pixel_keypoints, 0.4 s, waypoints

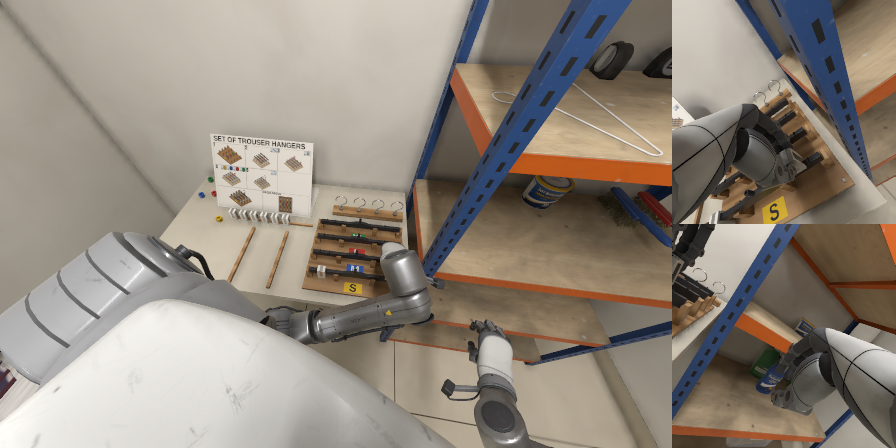R 372 304 616, 23 21 95, 41 -91 10, 26, tips 15 30 134, 25 71 135, 6 72 136, -11 72 131. L 167 141 690, 0 62 78, -15 77 -62, 20, tips 15 -31 134, 25 -67 135, 7 -67 135, -11 -45 64. Base. Head 33 51. Camera 1593, 0 -63 -78

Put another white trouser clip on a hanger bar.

R655688500632681500639653501t500500500 L564538500555575507555564492t500485496i499507498m499506498r500500499 B500500500
